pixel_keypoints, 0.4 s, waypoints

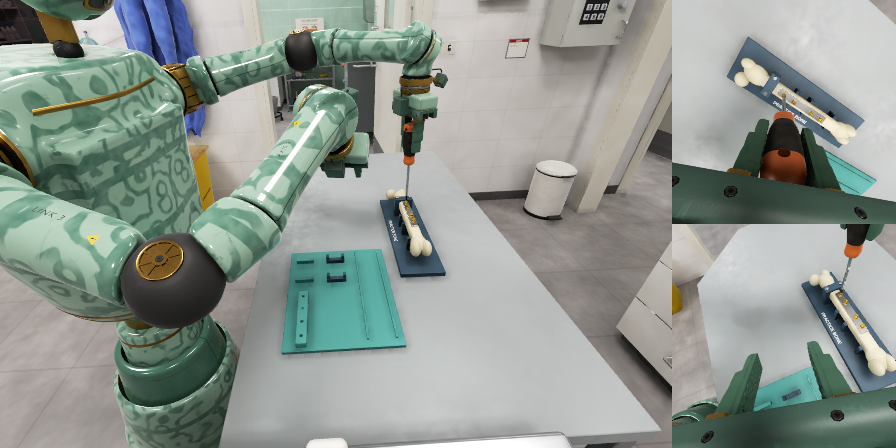R 15 -109 670, 14 21 97, 99 6 -16, 50. L 179 -190 791, 5 84 55, 38 49 -78, 33. Base. Camera 1345, -3 -84 -54

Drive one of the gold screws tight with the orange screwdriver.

R498380500 L576307505576386525569384485 B500500500
